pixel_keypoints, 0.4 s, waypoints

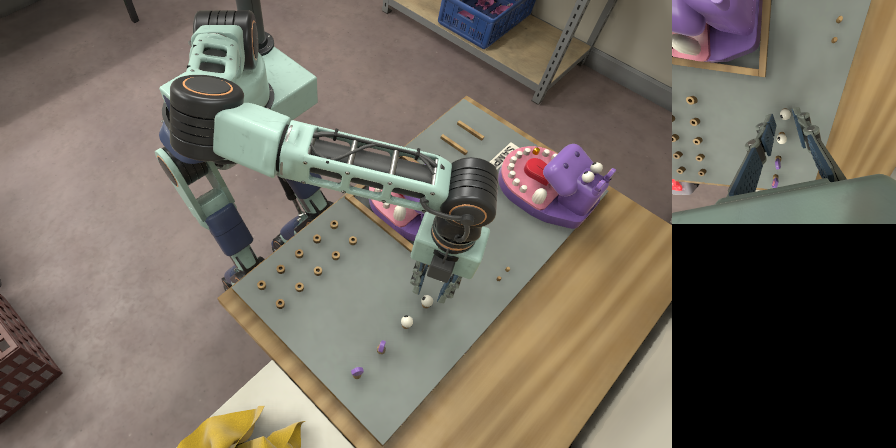R 164 109 860, -1 52 85, 92 33 -20, 32. Base. Camera 865, 0 -53 -85

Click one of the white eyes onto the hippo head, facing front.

R605553508579593507607610505 B500500500
